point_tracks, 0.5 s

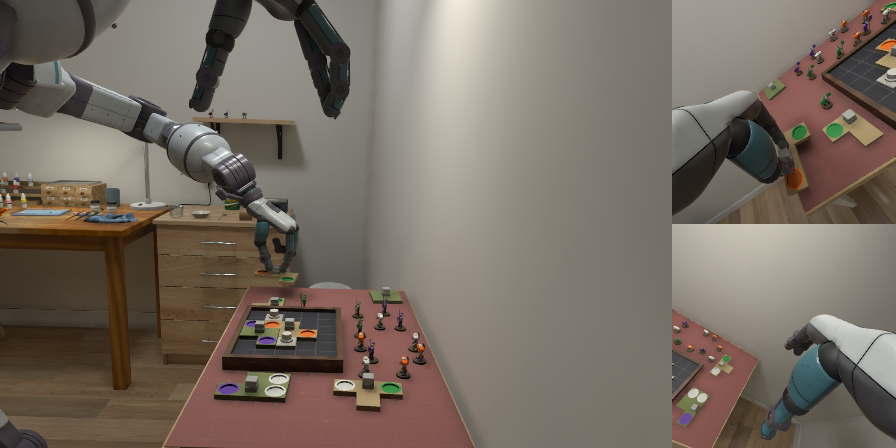R -76 -137 513, -3 98 19, 100 3 1, 119, tips 21 -14 152, 30 130 154, 6 130 155. L -148 103 1180, -4 98 20, -100 -5 8, 4, tips 21 -39 153, 24 -74 155, 9 -54 88. Base. Camera 1181, 3 -98 -19
0: (266.4, -21.1, 0.490)
1: (201.9, 95.3, 0.512)
2: (329.3, 99.9, 0.514)
3: (0.021, -0.014, 0.152)
4: (0.030, 0.130, 0.154)
5: (0.006, 0.130, 0.155)
10: (276.5, 216.9, 1.157)
11: (271.2, 263.5, 1.181)
12: (280.7, 264.1, 1.179)
13: (0.021, -0.039, 0.153)
14: (0.024, -0.074, 0.155)
15: (0.009, -0.054, 0.088)
base: (0.000, 0.000, 0.000)

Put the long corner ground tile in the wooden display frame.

0: (266.3, -21.4, 0.490)
1: (201.8, 95.1, 0.512)
2: (329.2, 99.6, 0.514)
10: (276.6, 204.8, 1.150)
11: (271.9, 252.0, 1.175)
12: (280.0, 252.5, 1.173)
13: (0.022, -0.042, 0.152)
14: (0.024, -0.072, 0.155)
